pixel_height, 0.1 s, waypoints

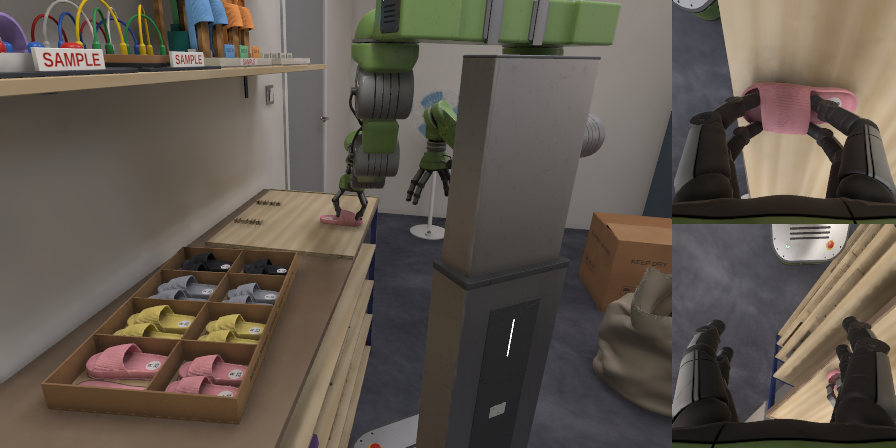R 313 412 1338, 0 100 0, -92 0 -40, 126, tips 18 -74 147, 18 74 147, -18 74 147, -18 -74 147. L 52 524 1485, -11 99 2, -98 -11 17, 51, tips 18 34 147, 18 -33 147, -18 -33 146, -18 33 147. Base. Camera 575, 0 36 93, 100 -1 0

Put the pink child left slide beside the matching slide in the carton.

R431196163500500500500 L348201095500500499484t500496499i500505499m500504499r500496499 B500500500
